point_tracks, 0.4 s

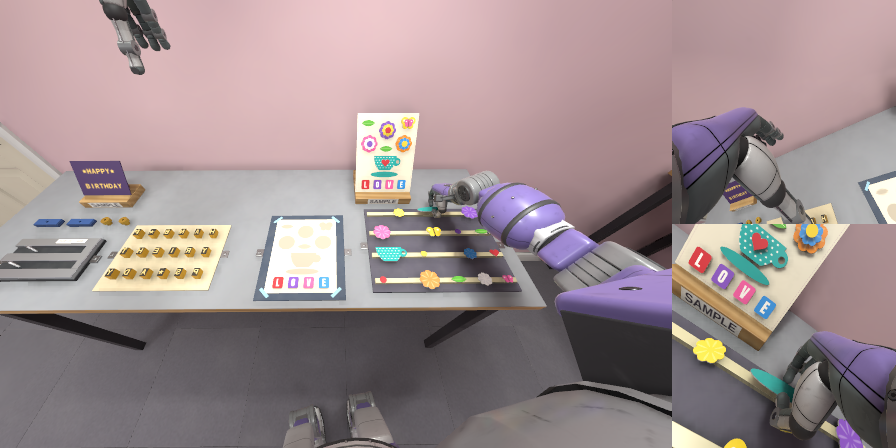R 325 -47 757, 0 62 78, -1 -78 62, 6, tips 18 31 106, 18 62 108, 6 43 69, -10 40 61. L -285 -263 341, 0 62 78, 20 77 -61, 96, tips 15 12 123, 21 -106 124, 4 -106 125, -13 -107 122. Base. Head -11 52. Camera 595, 0 -62 -78
0: (444.8, 182.0, 0.663)
1: (432.4, 212.1, 0.748)
2: (430.2, 206.3, 0.765)
3: (0.018, 0.031, 0.106)
4: (0.018, 0.062, 0.108)
5: (0.006, 0.043, 0.069)
6: (-0.010, 0.040, 0.061)
10: (76.2, -82.9, 0.247)
11: (134.6, 63.1, 0.306)
12: (158.6, 40.0, 0.376)
13: (0.015, 0.012, 0.123)
14: (0.021, -0.106, 0.124)
15: (0.004, -0.106, 0.125)
16: (-0.013, -0.107, 0.122)
base: (0.000, 0.000, 0.000)
head: (-0.198, 0.899)

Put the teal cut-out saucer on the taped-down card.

0: (425.8, 184.2, 0.624)
1: (415.0, 215.5, 0.710)
2: (413.3, 210.2, 0.724)
3: (0.018, 0.033, 0.105)
4: (0.019, 0.058, 0.106)
5: (0.006, 0.043, 0.067)
6: (-0.010, 0.041, 0.060)
10: (76.2, -82.6, 0.247)
11: (134.6, 63.3, 0.306)
12: (158.6, 40.2, 0.376)
